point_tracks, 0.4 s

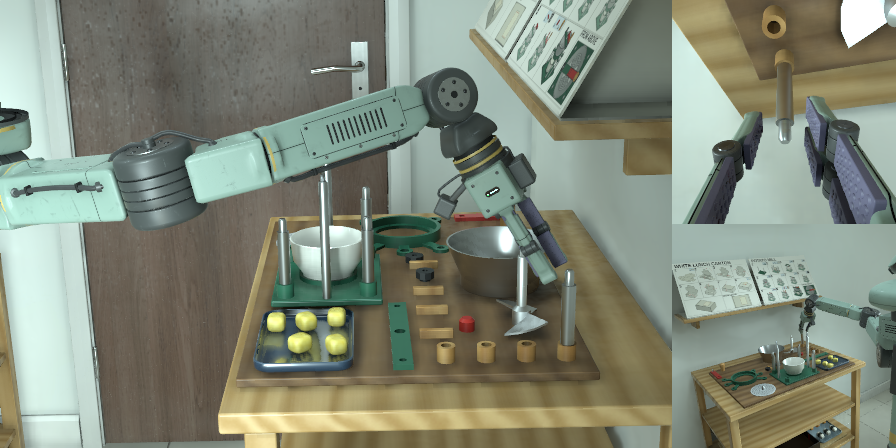R 264 49 1362, 54 83 13, 23 -29 93, 34. Base. Camera 589, -3 -96 -29
0: (494.7, 182.4, 1.346)
1: (542.5, 268.9, 1.336)
2: (544.5, 254.9, 1.387)
base: (0.000, 0.000, 0.000)

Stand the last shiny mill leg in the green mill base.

0: (498.2, 188.7, 1.348)
1: (546.6, 274.9, 1.338)
2: (548.3, 260.7, 1.389)
